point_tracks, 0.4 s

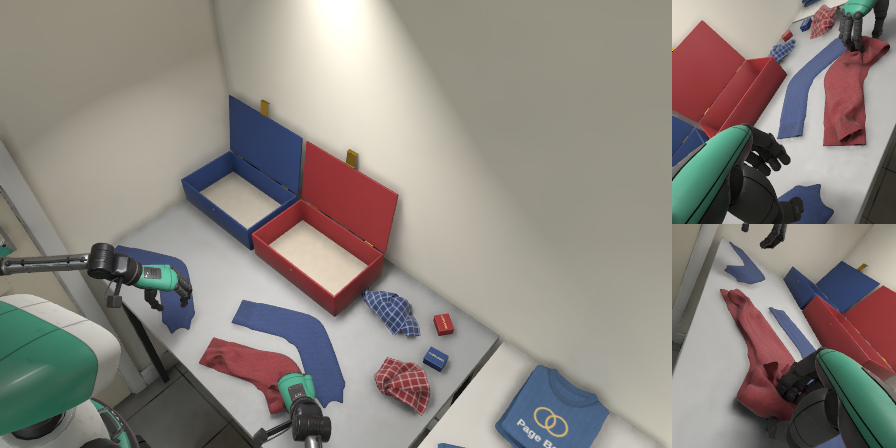R -112 416 1239, -8 49 87, -32 -84 44, 25, tips 15 24 125, 21 63 126, 4 66 125, -12 66 122, -28 65 109. L -412 201 1304, 1 68 74, -96 22 -18, 40, tips 15 -20 124, 21 -75 126, 4 -75 125, -12 -75 122, -28 -77 109. Base. Camera 1205, -1 -69 -73
0: (288.4, 386.6, 1.135)
1: (290.8, 407.1, 1.229)
2: (285.5, 388.5, 1.249)
3: (0.015, 0.024, 0.125)
4: (0.021, 0.063, 0.126)
5: (0.004, 0.066, 0.125)
6: (-0.012, 0.066, 0.122)
7: (-0.028, 0.065, 0.109)
10: (157.8, 274.5, 1.215)
11: (158.1, 306.4, 1.298)
12: (182.5, 300.5, 1.309)
13: (0.015, -0.020, 0.124)
14: (0.021, -0.075, 0.126)
15: (0.004, -0.075, 0.125)
16: (-0.012, -0.075, 0.122)
17: (-0.028, -0.077, 0.109)
base: (0.000, 0.000, 0.000)

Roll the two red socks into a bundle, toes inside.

0: (288.5, 386.9, 1.138)
1: (289.9, 403.9, 1.235)
2: (286.5, 392.0, 1.248)
3: (0.015, 0.033, 0.125)
4: (0.021, 0.053, 0.126)
5: (0.004, 0.057, 0.125)
6: (-0.012, 0.057, 0.122)
7: (-0.028, 0.057, 0.109)
10: (157.9, 274.5, 1.216)
11: (158.2, 306.4, 1.298)
12: (182.6, 300.5, 1.309)
17: (-0.027, -0.077, 0.109)
